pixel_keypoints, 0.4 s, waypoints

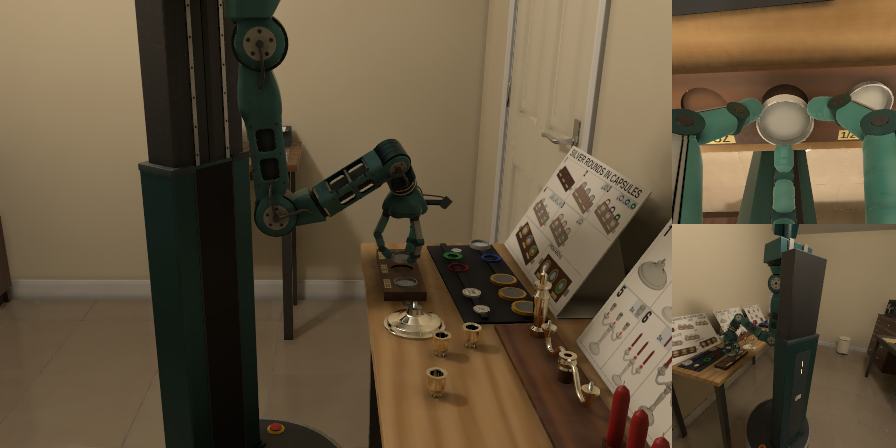R 152 65 1507, 0 95 32, -53 27 -80, 45, tips 0 -30 152, 27 16 152, -27 16 152. Base. Camera 602, 0 -95 -32

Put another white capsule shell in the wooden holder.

R567481506570552501560562509t500507497i490494496m510494496 B500500500
